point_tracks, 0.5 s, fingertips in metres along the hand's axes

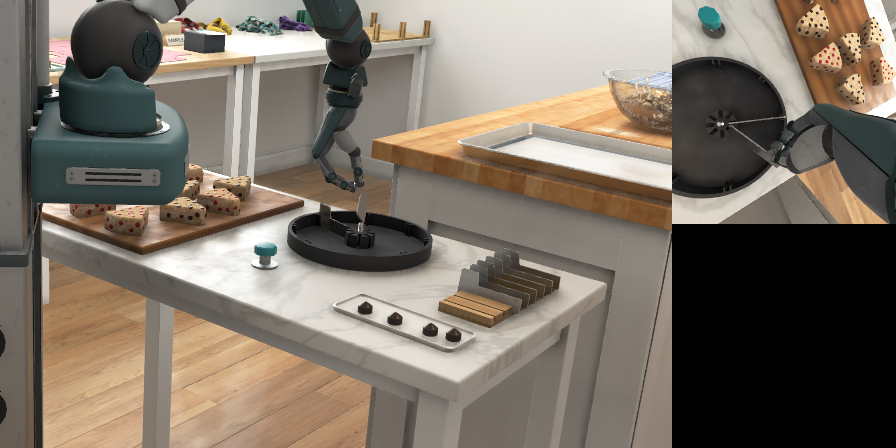R 33 -73 1748, 53 84 16, -83 47 29, 0, tips 15 41 124, 24 54 125, 6 53 124. Base. Camera 534, 8 -95 -30
0: (317.8, 123.3, 1.729)
1: (358.7, 178.5, 1.745)
2: (349.2, 184.0, 1.751)
3 thumb: (0.015, 0.041, 0.124)
4 index: (0.024, 0.054, 0.125)
5 middle: (0.006, 0.053, 0.124)
base: (0.000, 0.000, 0.000)

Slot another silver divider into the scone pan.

0: (316.9, 124.1, 1.728)
1: (357.7, 179.6, 1.742)
2: (348.2, 185.0, 1.748)
3 thumb: (0.015, 0.055, 0.118)
4 index: (0.022, 0.046, 0.122)
5 middle: (0.005, 0.046, 0.121)
